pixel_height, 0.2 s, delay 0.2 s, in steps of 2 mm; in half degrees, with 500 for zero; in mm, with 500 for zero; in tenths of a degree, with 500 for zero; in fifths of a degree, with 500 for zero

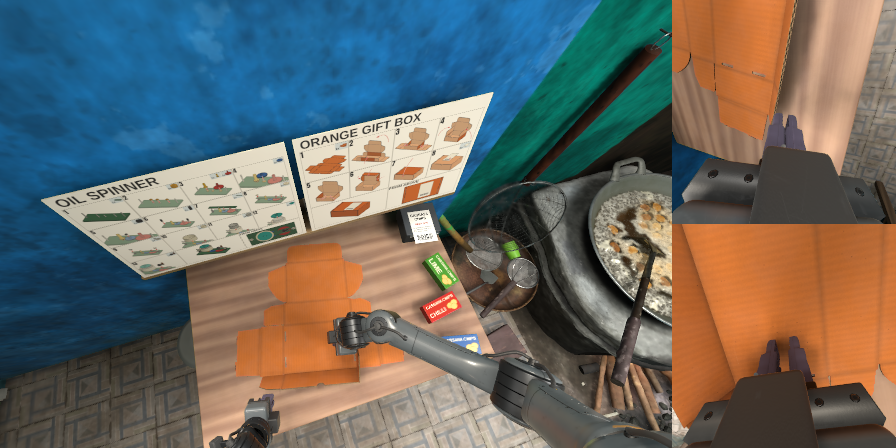R 5 976 52, -20 98 -2, -9 0 100, 16. L -179 910 -106, -1 93 36, 9 36 -93, 6. Base. Head -12 66. Camera 1843, 0 91 41, 100 0 0

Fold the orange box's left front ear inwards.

R337338428500500500500 L265403466502499502503 B500500500
